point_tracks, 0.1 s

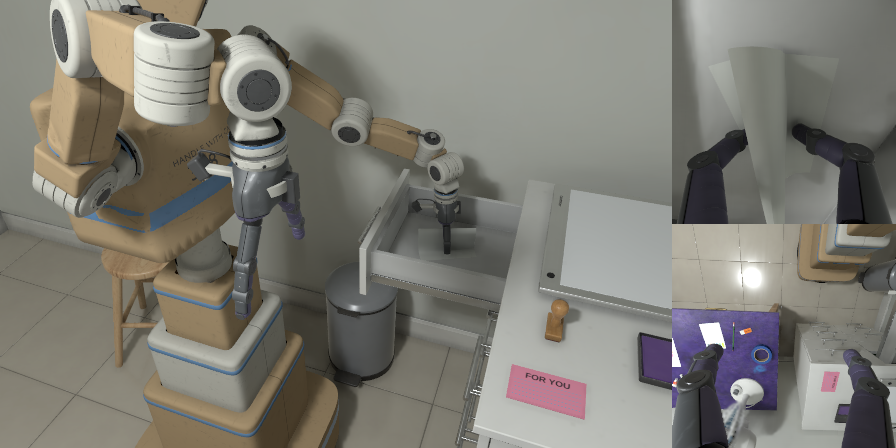R -75 49 683, 3 80 60, 37 -56 74, 126, tips 0 -74 146, 0 74 147. L 297 52 1526, 12 80 59, 12 -60 79, 29, tips 0 16 141, 0 -29 143. Camera 1691, -3 -80 -60
0: (261.8, 179.2, 0.611)
1: (242.5, 304.7, 0.629)
2: (297.4, 229.0, 0.737)
3: (0.000, -0.074, 0.146)
4: (0.000, 0.074, 0.147)
10: (445.1, 206.0, 1.456)
11: (445.3, 236.9, 1.546)
12: (445.9, 248.4, 1.507)
13: (0.000, 0.016, 0.141)
14: (0.000, -0.029, 0.143)

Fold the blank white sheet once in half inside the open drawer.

0: (261.8, 179.0, 0.611)
1: (242.4, 304.6, 0.628)
2: (297.4, 228.9, 0.736)
10: (443.3, 209.0, 1.461)
11: (443.0, 235.8, 1.564)
12: (444.0, 255.4, 1.498)
13: (0.000, 0.036, 0.145)
14: (0.000, -0.049, 0.148)
